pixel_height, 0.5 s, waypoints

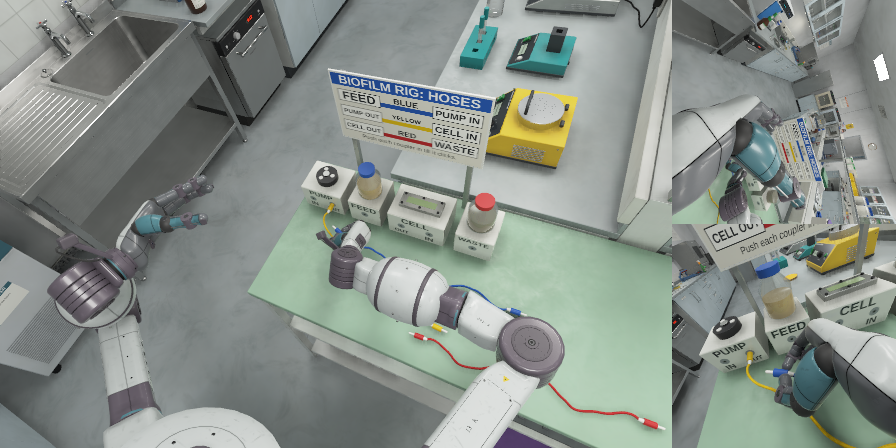R -181 1079 646, -53 69 49, 76 14 63, 0, tips 24 41 133, 27 69 135, 9 54 81. L -377 594 460, 94 -1 34, 31 -36 -88, 119, tips 21 13 152, 30 -130 154, 6 -130 154. Base. Camera 1153, -15 83 53, 98 18 0

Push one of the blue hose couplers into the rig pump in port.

R327224084495541514500t502517492i503484491m500501497 L199200558500500500500 B499499500
